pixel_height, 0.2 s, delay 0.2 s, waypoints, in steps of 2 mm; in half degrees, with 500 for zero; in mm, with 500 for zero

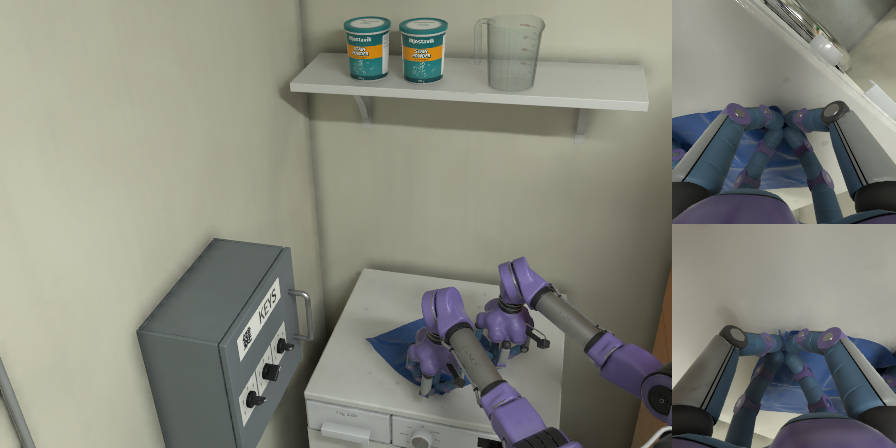R 330 1220 1361, -11 98 13, -99 -12 7, 10, tips 0 -16 175, 13 0 173, 0 14 173, -13 0 173. L 164 1220 1271, -5 99 16, -45 12 -89, 9, tips 0 16 174, 13 0 173, 0 -13 173, -12 0 173. Camera 2087, -3 51 86, 100 6 0

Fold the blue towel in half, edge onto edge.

R494356433500501500490t500511494i484500492m500485491r515500492 L432384433500500500491t500489495i485500493m500515492r515500492
